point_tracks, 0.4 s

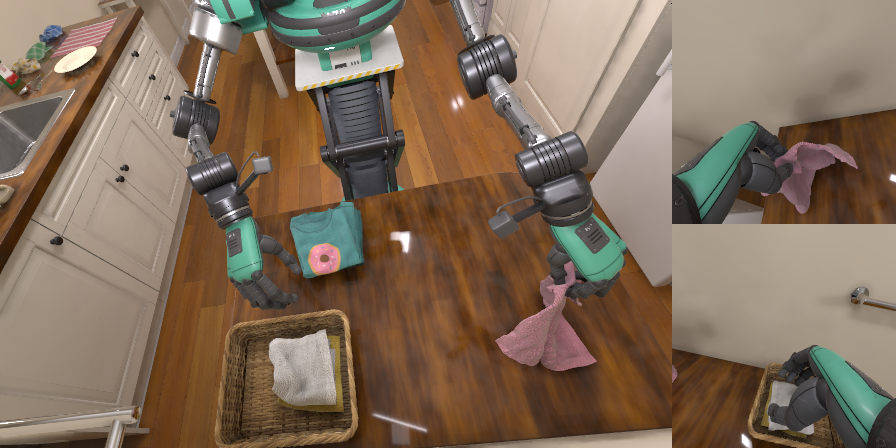R -76 101 562, 62 55 56, -11 77 -63, 41, tips 15 19 124, 21 75 126, 4 75 125, -13 76 122, -28 78 110. L 363 95 523, 20 54 82, -57 -61 55, 0, tips 17 -43 122, 19 -58 126, 3 -58 126, -13 -50 122, -28 -52 109. Base. Camera 1556, -20 -54 -82
0: (235.0, 246.2, 0.495)
1: (293.9, 266.7, 0.581)
2: (287.0, 298.0, 0.543)
3: (0.015, 0.019, 0.124)
4: (0.021, 0.075, 0.126)
5: (0.004, 0.075, 0.125)
6: (-0.013, 0.076, 0.122)
7: (-0.028, 0.078, 0.110)
10: (596.3, 246.5, 0.425)
11: (556.7, 278.1, 0.528)
12: (568.6, 287.0, 0.517)
13: (0.017, -0.043, 0.122)
14: (0.019, -0.058, 0.126)
15: (0.003, -0.058, 0.126)
16: (-0.013, -0.050, 0.122)
17: (-0.028, -0.052, 0.109)
base: (0.000, 0.000, 0.000)

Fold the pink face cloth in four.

0: (245.4, 229.9, 0.536)
1: (307.9, 249.0, 0.605)
2: (299.8, 278.6, 0.566)
3: (0.015, 0.018, 0.124)
4: (0.021, 0.076, 0.126)
5: (0.004, 0.076, 0.125)
10: (589.9, 217.0, 0.410)
11: (551.4, 256.4, 0.512)
12: (563.3, 265.3, 0.501)
13: (0.020, -0.072, 0.107)
14: (0.020, -0.035, 0.116)
15: (0.005, -0.045, 0.120)
16: (-0.013, -0.051, 0.122)
17: (-0.028, -0.053, 0.109)
